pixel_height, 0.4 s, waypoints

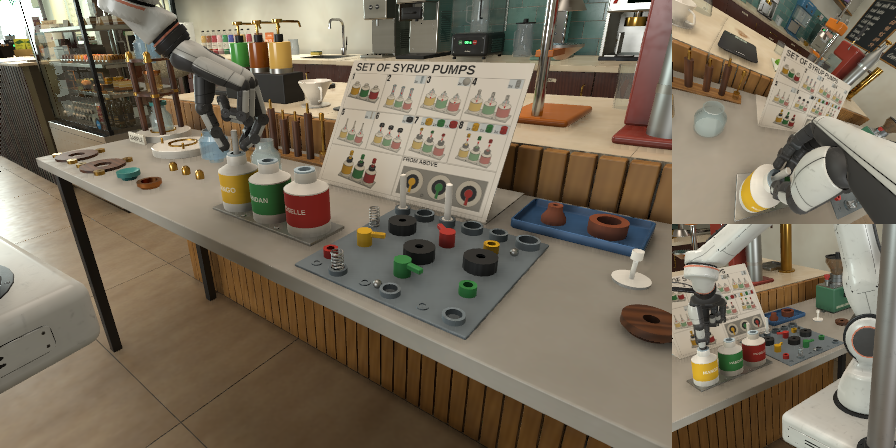R -212 199 858, -1 100 2, 96 1 27, 17, tips 21 47 177, 34 86 178, 9 86 178, -14 57 88, -31 56 80. Base. Camera 338, -2 41 91, 100 4 0

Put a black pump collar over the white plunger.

R230119179500500500539t500480500i500519500m500520500r500500505l501500503
